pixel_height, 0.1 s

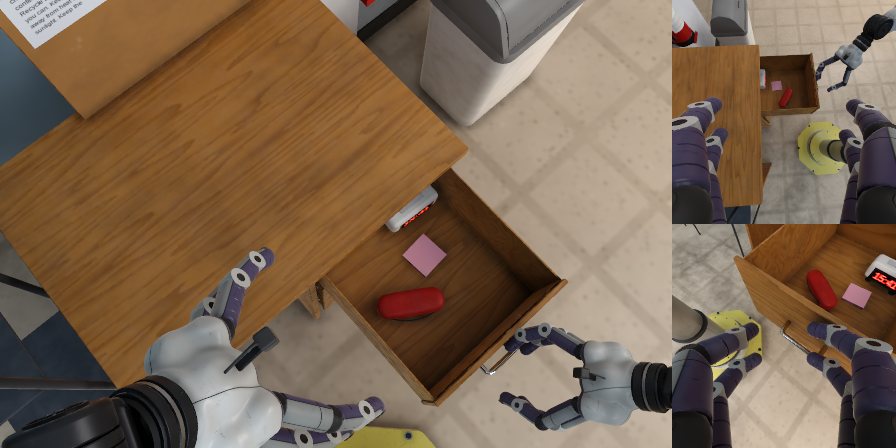R 384 1251 37, -66 74 11, 17 0 99, 79, tips 29 -54 235, 29 51 234, -29 54 234, -29 -54 235. L -44 771 59, 47 81 34, 60 -1 -80, 202, tips 29 117 235, 29 -117 234, -29 -117 234, -29 117 234. Camera 1396, 0 96 27, 100 0 0

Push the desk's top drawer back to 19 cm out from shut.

R509362145500499500504t500499500i500504501m500500500r500499500 L299343625500500500500
